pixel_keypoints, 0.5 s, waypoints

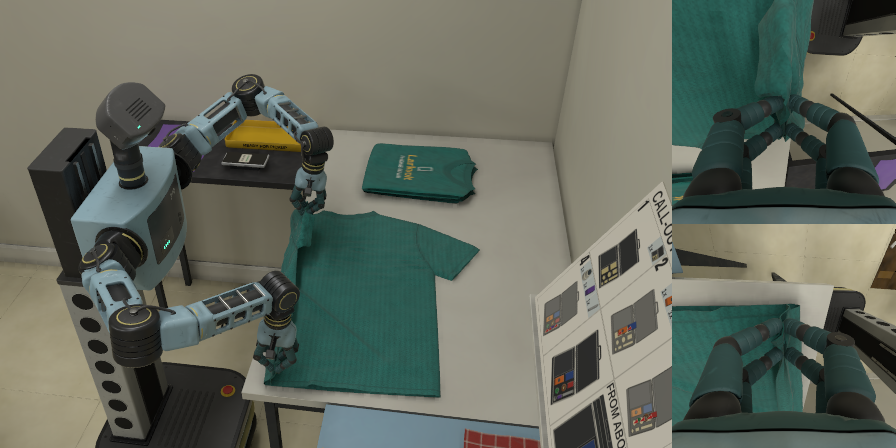R -137 313 1588, -8 78 62, -99 -13 3, 0, tips 19 -9 129, 19 6 128, -19 8 129, -19 -8 128. L -81 -44 1937, -14 77 62, -98 -17 -1, 0, tips 18 10 129, 19 -7 128, -19 -8 128, -19 9 129. Base. Camera 1270, -3 -79 -61

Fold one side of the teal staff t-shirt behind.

R449653503454708502443707503t500521488i500470479m500469478r500531479 L495435507491488507495489507t500480489i500530479m500531479r500468478 B500500500
